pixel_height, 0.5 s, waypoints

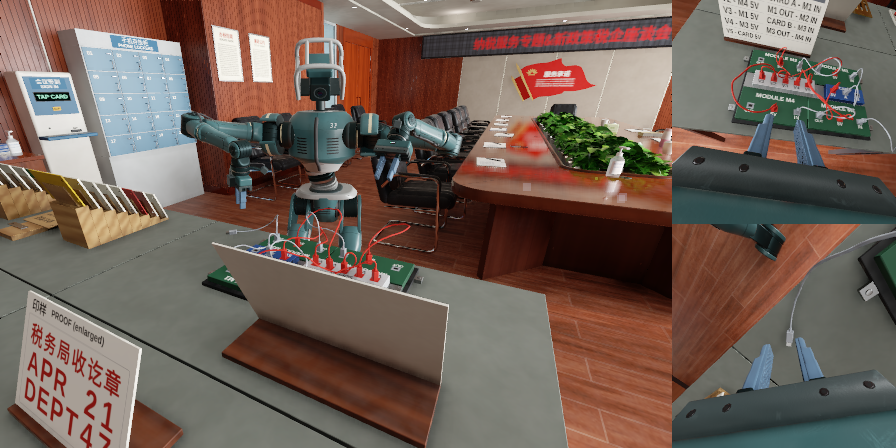R -362 388 1144, -15 98 12, 54 19 -82, 33. L 145 244 970, -37 70 -62, -86 0 51, 30. Base. Camera 512, 0 38 92, 100 1 0

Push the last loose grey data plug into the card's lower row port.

R234221048455524546500 L383175268
